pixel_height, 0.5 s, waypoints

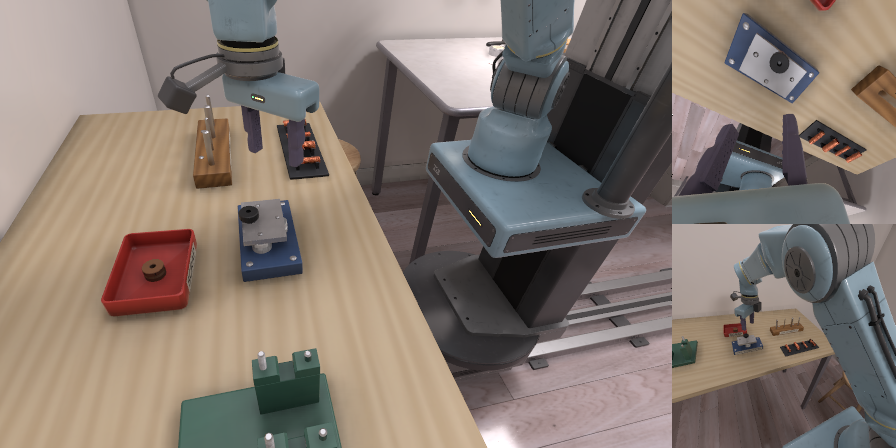R -87 236 433, 0 100 0, -87 0 50, 50. Base. Camera 384, 2 64 77, 100 -4 0

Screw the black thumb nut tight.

done
